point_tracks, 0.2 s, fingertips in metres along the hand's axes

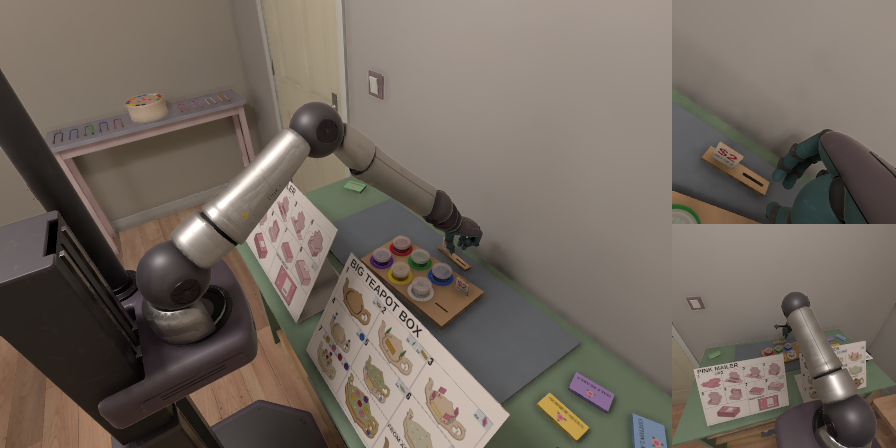R 344 65 1012, 10 75 65, 87 -38 31, 20, tips 15 30 124, 24 64 126, 7 65 125, -10 40 66, -21 39 59. Base. Camera 816, -7 -78 -62
0: (462.1, 213.3, 0.934)
1: (450.9, 248.7, 1.006)
2: (461.7, 243.1, 1.018)
3 thumb: (0.015, 0.030, 0.124)
4 index: (0.024, 0.064, 0.126)
5 middle: (0.007, 0.065, 0.125)
6 ring: (-0.010, 0.040, 0.066)
7 little: (-0.021, 0.039, 0.059)
base: (0.000, 0.000, 0.000)

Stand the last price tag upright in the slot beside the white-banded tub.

0: (454.0, 201.4, 0.990)
1: (444.5, 235.8, 1.062)
2: (454.9, 230.7, 1.073)
3 thumb: (0.015, 0.030, 0.125)
4 index: (0.023, 0.064, 0.126)
6 ring: (-0.010, 0.040, 0.065)
